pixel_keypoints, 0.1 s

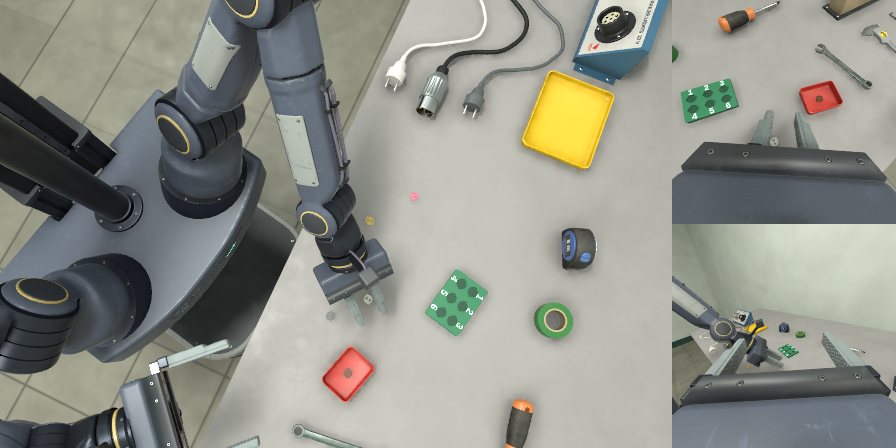R -124 207 622, 94 -31 14, 33 93 -18, 110. L 57 146 849, 32 77 56, -90 44 -9, 30. Camera 937, -1 -22 -98

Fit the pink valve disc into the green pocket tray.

R301806500383675500414832500 L520517508528608508554588509
